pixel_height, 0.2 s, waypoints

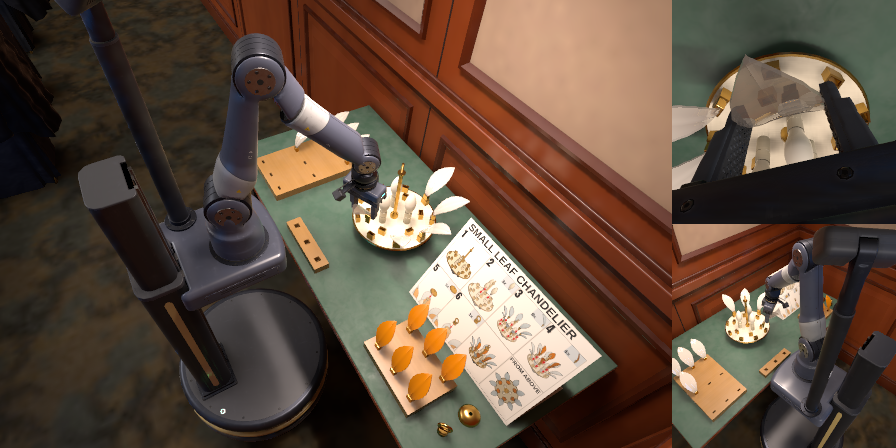R 89 921 799, 6 99 10, -80 -1 60, 55. Base. Camera 1096, 1 78 63, 100 -1 0

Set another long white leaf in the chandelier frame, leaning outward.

R366214167499511500475 B500500500
